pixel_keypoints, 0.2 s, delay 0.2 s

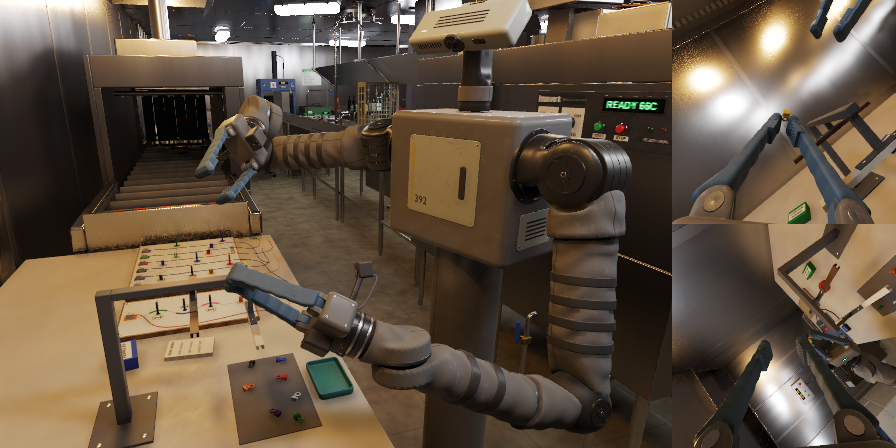R -199 -68 747, -15 61 -78, 48 74 48, 39. L -134 75 614, -90 -43 -5, -27 48 83, 9. Camera 501, -1 -96 -29

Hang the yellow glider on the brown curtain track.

R403386500 L487653489405605456408604457
